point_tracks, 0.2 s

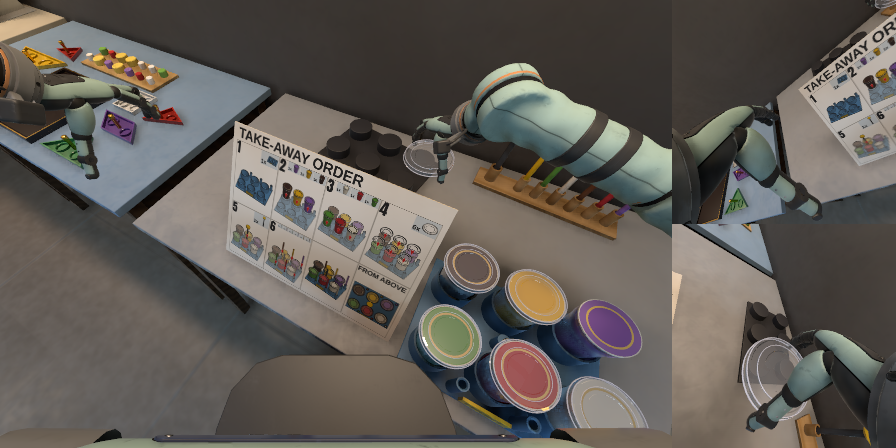R 183 -129 545, 0 55 83, -26 -80 54, 81, tips 14 -17 100, 18 90 101, 3 102 98. L -294 -113 386, 0 55 83, -24 81 -54, 81, tips 13 24 95, 18 -102 96, 3 -103 97. Base. Head 0 52. Camera 584, 0 -55 -83
0: (447.5, 102.5, 0.445)
1: (438.6, 176.0, 0.518)
2: (416.5, 141.7, 0.572)
3: (0.014, -0.017, 0.100)
4: (0.018, 0.090, 0.101)
5: (0.003, 0.102, 0.098)
10: (53.4, 51.7, 0.286)
11: (101.8, 168.2, 0.359)
12: (148.4, 121.4, 0.413)
13: (0.013, 0.024, 0.095)
14: (0.018, -0.102, 0.096)
15: (0.003, -0.103, 0.097)
base: (0.000, 0.000, 0.000)
head: (0.000, 0.900)

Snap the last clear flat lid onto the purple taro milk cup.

0: (447.6, 102.6, 0.445)
1: (438.6, 176.1, 0.518)
2: (416.5, 141.8, 0.572)
3: (0.014, -0.012, 0.102)
4: (0.018, 0.085, 0.102)
10: (53.4, 51.7, 0.286)
11: (101.7, 168.1, 0.359)
12: (148.3, 121.4, 0.413)
base: (0.000, 0.000, -0.004)
